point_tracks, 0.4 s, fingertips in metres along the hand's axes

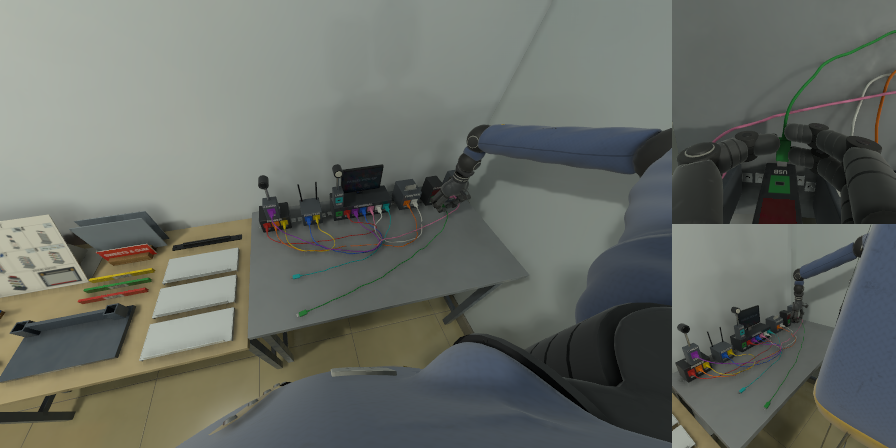R 509 -74 1056, 1 62 78, -98 17 -12, 7, tips 0 -16 158, 15 10 159, -15 16 160. Base. Head -12 50. Camera 1620, 0 -64 -77
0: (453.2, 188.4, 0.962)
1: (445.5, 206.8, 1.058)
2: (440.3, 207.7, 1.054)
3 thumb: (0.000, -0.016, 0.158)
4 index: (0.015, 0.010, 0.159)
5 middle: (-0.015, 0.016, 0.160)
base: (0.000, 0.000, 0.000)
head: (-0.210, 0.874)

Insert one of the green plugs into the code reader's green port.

0: (446.9, 185.9, 1.002)
1: (439.5, 203.7, 1.098)
2: (435.8, 204.5, 1.095)
3 thumb: (0.000, 0.004, 0.145)
4 index: (0.015, -0.006, 0.150)
5 middle: (-0.015, -0.002, 0.151)
